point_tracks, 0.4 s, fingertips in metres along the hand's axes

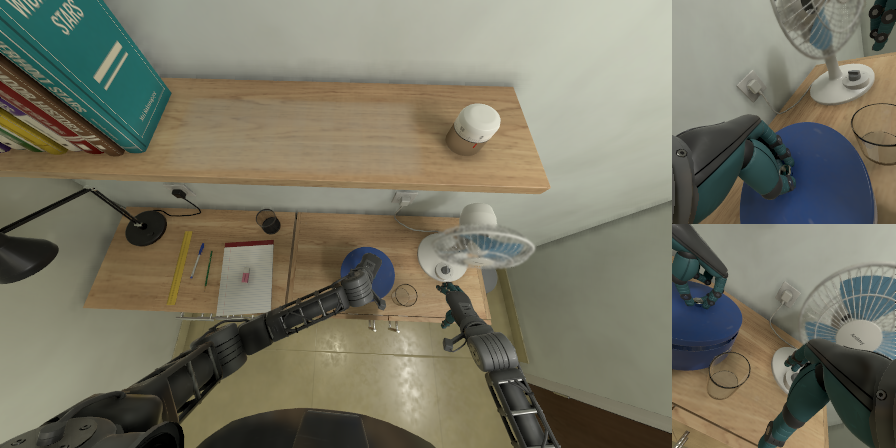R 344 265 724, 0 39 92, 9 -92 38, 96, tips 15 -12 123, 21 106 124, 4 106 125, -13 107 122. L 120 170 808, -1 38 92, -51 80 -33, 11, tips 14 -29 124, 23 -54 125, 5 -55 125, -10 -43 56. Base. Head 5 68. Camera 947, 0 -38 -93
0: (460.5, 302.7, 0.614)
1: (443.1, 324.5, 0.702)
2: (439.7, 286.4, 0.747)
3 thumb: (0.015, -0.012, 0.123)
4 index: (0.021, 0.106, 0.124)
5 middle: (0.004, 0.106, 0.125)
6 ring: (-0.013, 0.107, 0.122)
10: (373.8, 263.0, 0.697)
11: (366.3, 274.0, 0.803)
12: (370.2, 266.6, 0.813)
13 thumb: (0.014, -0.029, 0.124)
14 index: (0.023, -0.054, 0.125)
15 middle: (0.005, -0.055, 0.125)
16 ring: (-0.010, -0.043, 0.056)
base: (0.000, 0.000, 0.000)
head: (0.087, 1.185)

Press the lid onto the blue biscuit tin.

0: (460.6, 302.6, 0.613)
1: (443.2, 324.3, 0.702)
2: (439.7, 286.3, 0.746)
10: (373.6, 264.6, 0.716)
11: (367.0, 273.9, 0.823)
12: (369.5, 269.1, 0.830)
13 thumb: (0.017, -0.048, 0.118)
14 index: (0.021, -0.044, 0.121)
15 middle: (0.005, -0.047, 0.121)
